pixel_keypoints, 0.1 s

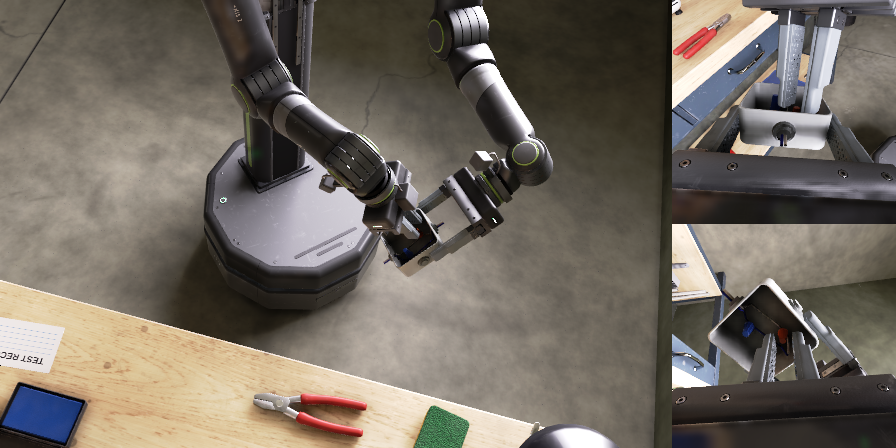R 129 3 1234, 50 46 73, 21 -89 41, 17. L 153 17 1241, -80 57 18, -34 -68 65, 85. Camera 1117, 7 -50 -87

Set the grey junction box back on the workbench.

R539442491573509489570481494 L647452500577486497601543503
